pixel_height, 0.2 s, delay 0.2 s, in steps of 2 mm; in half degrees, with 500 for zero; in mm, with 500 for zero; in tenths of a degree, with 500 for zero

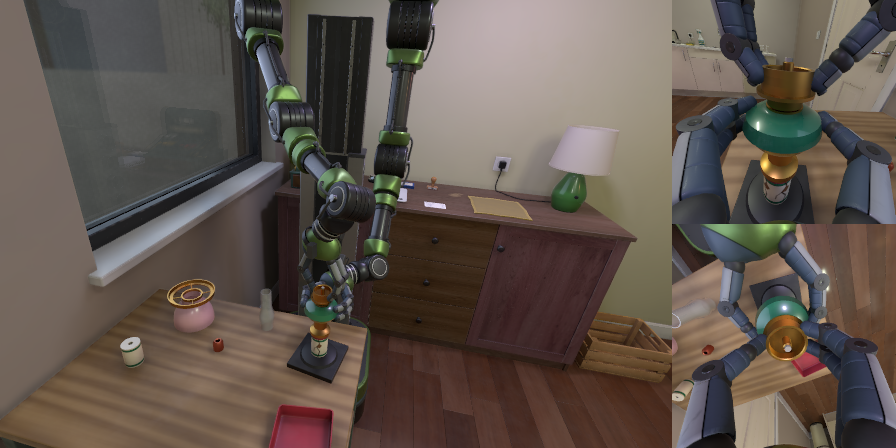R -5 450 633, 6 100 -3, 86 -7 -50, 35, tips 0 -25 144, 12 25 146, -12 28 146. L -4 499 631, -33 0 -94, -94 -1 33, 67, tips 0 44 145, 12 -37 146, -12 -43 146. Base. Camera 1420, 2 41 91, 100 -6 0

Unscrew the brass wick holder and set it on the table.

R321289486499396500485t500536481i500470488m500467487 L321307460500500499485t500458488i500526493m500534492 B500500500
